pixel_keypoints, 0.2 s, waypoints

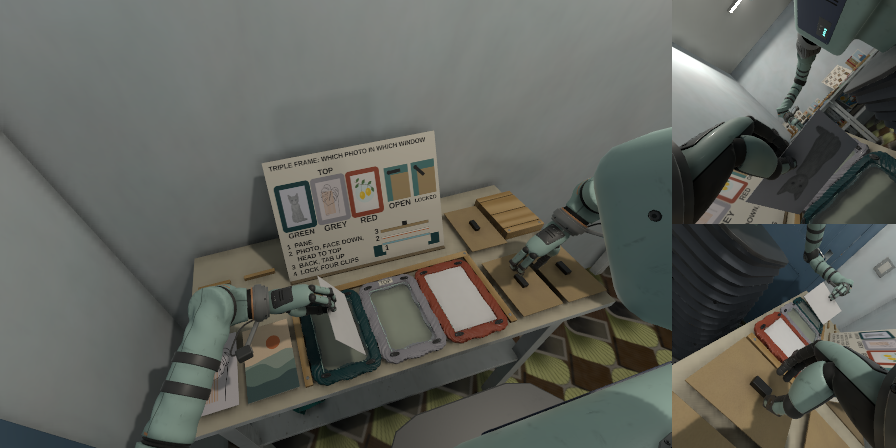R 434 99 699, 6 70 71, -96 24 -15, 30, tips 13 18 104, 17 61 105, 3 61 105. L -15 163 600, 69 39 61, -69 62 39, 0, tips 13 -37 103, 18 -48 104, 4 -47 105. Base. Camera 659, -7 -70 -71

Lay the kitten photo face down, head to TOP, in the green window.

R713510500701559501680569499t500500500i500500500m500499500 L442608516488633515496624510t501498500i500501499m500500501 B500500500
